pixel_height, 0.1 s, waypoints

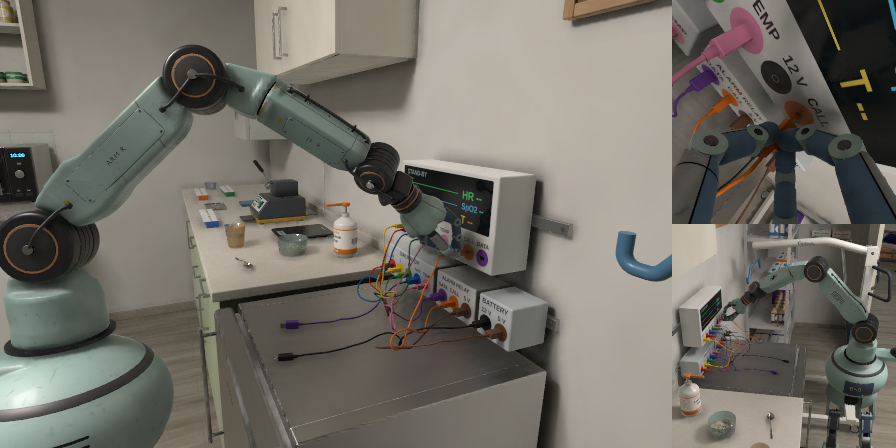R 247 264 847, 68 69 24, 62 -36 -69, 3, tips 0 -13 145, 2 2 141, -10 8 145. Base. Camera 483, 0 24 97, 100 0 0

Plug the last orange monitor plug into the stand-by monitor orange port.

R454247217500500500497t500508496i497498498m511492493 B501500500
